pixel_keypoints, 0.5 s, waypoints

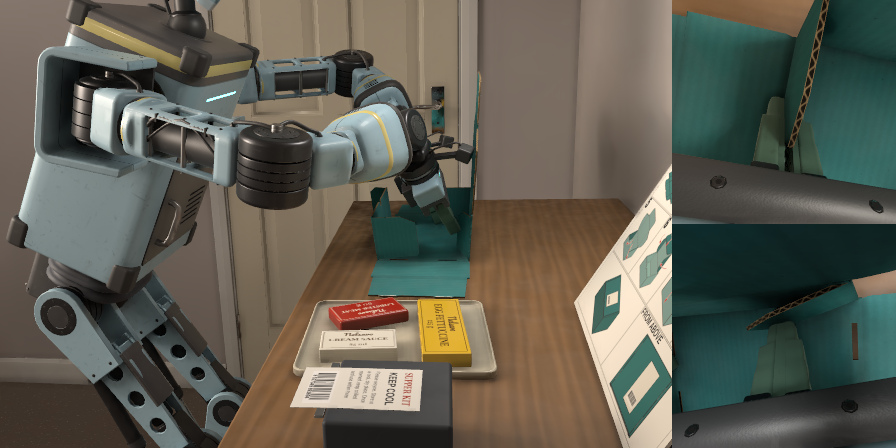R 208 3 1246, 50 73 46, -2 54 -84, 0. L 211 -14 1442, 46 87 15, -20 27 -94, 3. Base. Camera 390, -5 -96 -26

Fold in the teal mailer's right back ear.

R581380478610455482611466478 L577422503601499506602496502 B500500500
